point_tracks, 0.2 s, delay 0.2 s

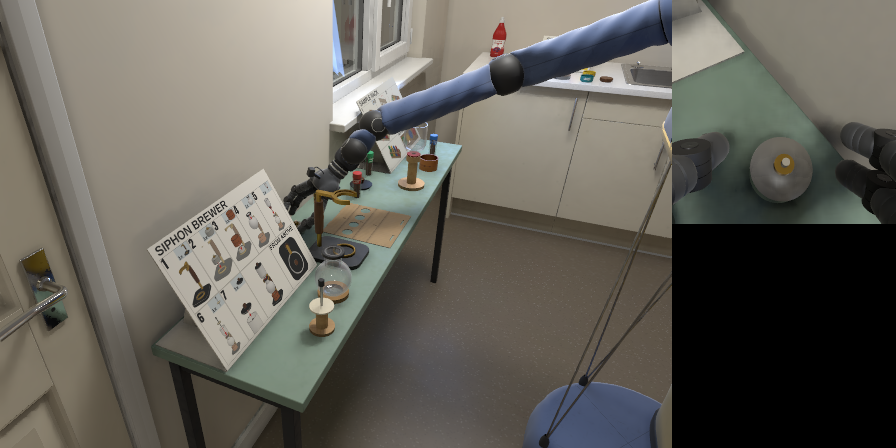R -120 -21 1469, -66 73 20, -41 -57 71, 81, tips 0 -52 177, 15 51 178, -15 51 178. Base. Camera 775, 0 -86 -50
0: (321.2, 186.7, 1.444)
1: (301.5, 225.7, 1.433)
2: (289.7, 207.1, 1.504)
3: (0.000, -0.052, 0.177)
4: (0.015, 0.051, 0.178)
5: (-0.015, 0.051, 0.178)
base: (0.000, 0.000, 0.000)

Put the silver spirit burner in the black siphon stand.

0: (321.4, 193.8, 1.456)
1: (299.7, 229.2, 1.457)
2: (291.9, 216.7, 1.504)
3: (0.000, -0.037, 0.177)
4: (0.015, 0.036, 0.178)
5: (-0.015, 0.036, 0.178)
